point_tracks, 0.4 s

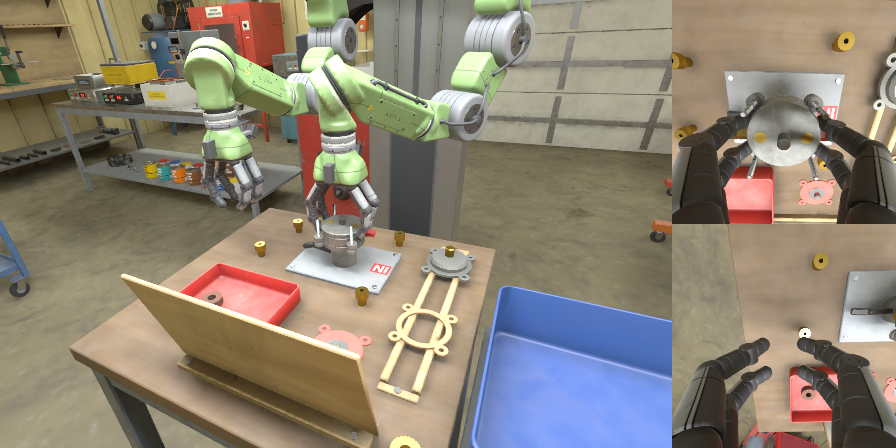R -203 -49 765, 5 88 47, 89 17 -42, 30, tips 19 -23 146, 18 23 147, -18 23 146, -18 -23 146. L 13 1 719, 5 88 47, 89 17 -42, 70, tips 18 43 147, 18 -43 147, -18 -43 147, -18 42 147. Base. Camera 1251, -5 -88 -47
0: (224.6, 141.2, 0.709)
1: (226.4, 197.2, 0.775)
2: (245.4, 200.6, 0.755)
3: (0.019, -0.023, 0.146)
4: (0.018, 0.023, 0.147)
5: (-0.018, 0.023, 0.146)
6: (-0.018, -0.023, 0.146)
10: (338.7, 163.9, 0.663)
11: (363.3, 227.6, 0.700)
12: (321.2, 219.6, 0.738)
13: (0.018, 0.043, 0.147)
14: (0.018, -0.043, 0.147)
15: (-0.018, -0.043, 0.147)
16: (-0.018, 0.042, 0.147)
base: (0.000, 0.000, 0.000)

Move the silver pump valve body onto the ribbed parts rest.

0: (224.6, 141.1, 0.709)
1: (226.4, 197.2, 0.775)
2: (245.5, 200.6, 0.755)
4: (0.018, 0.022, 0.147)
6: (-0.018, -0.022, 0.146)
10: (337.8, 149.5, 0.651)
11: (358.8, 214.4, 0.692)
12: (323.7, 208.2, 0.723)
13: (0.018, 0.021, 0.143)
14: (0.018, -0.011, 0.140)
15: (-0.018, -0.011, 0.140)
16: (-0.018, 0.011, 0.140)
